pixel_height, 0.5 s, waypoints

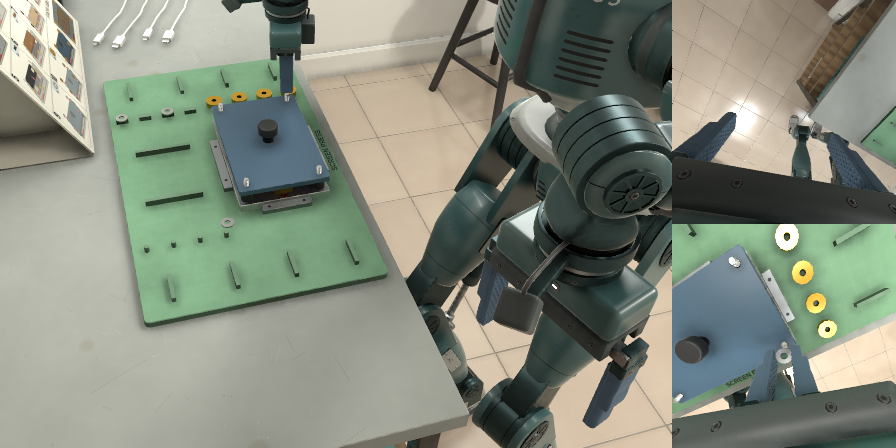R -55 753 1108, 1 100 0, -3 0 100, 18. L 184 523 389, 0 100 0, -58 0 81, 110. Base. Camera 842, 2 70 72, 100 -3 0

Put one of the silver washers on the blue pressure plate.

R286088071500500500482 L540356319
